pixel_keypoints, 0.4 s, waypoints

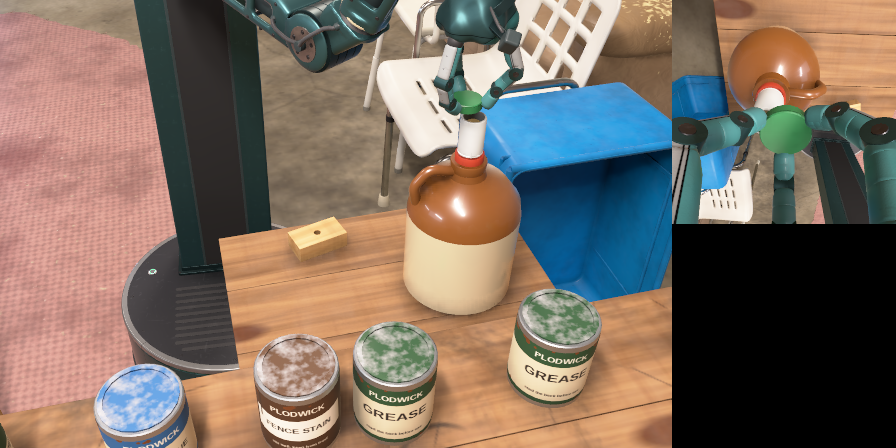R 175 -169 960, 2 76 64, -97 -15 21, 36, tips 0 -25 152, 24 14 152, -23 13 152. Camera 1521, -2 -77 -64

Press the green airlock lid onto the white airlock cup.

R649171515655302516623297511t500521490i473485484m526487486
